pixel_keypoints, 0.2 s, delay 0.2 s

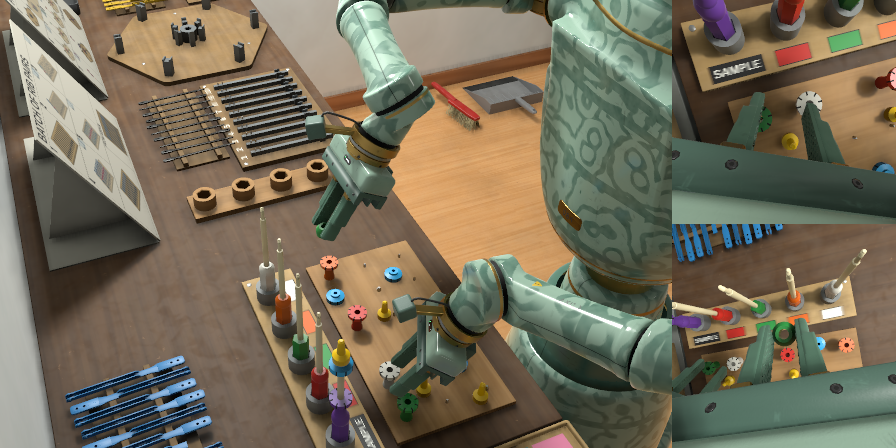R -14 1 1093, -46 78 44, -39 -61 69, 23. L 90 208 1080, -50 62 61, 9 -66 74, 39. Base. Camera 1706, 0 -75 -66

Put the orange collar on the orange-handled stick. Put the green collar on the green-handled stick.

R521434445484554448474529444 L628681481577719485573773485 B500500500
